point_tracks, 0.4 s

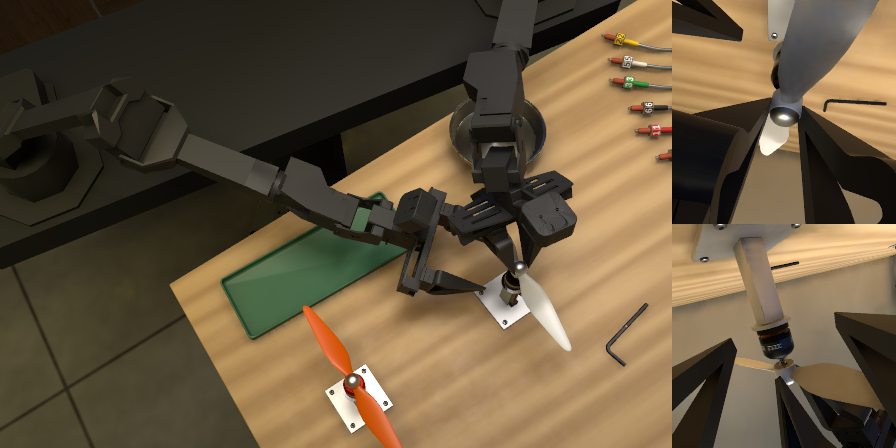R 203 54 921, 94 33 -2, 31 -87 37, 66. L 237 51 862, 28 80 53, 91 -39 11, 19. Camera 946, -10 -43 -90
0: (400.0, 233.5, 0.924)
1: (474.9, 290.8, 0.905)
2: (489.5, 234.8, 0.937)
10: (505.3, 185.6, 0.799)
11: (532.1, 256.9, 0.865)
12: (505.4, 268.9, 0.860)

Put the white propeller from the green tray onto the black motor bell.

0: (400.1, 233.4, 0.923)
1: (474.9, 290.8, 0.905)
2: (489.5, 234.8, 0.937)
10: (505.0, 186.2, 0.800)
11: (530.3, 258.2, 0.866)
12: (506.8, 268.8, 0.862)
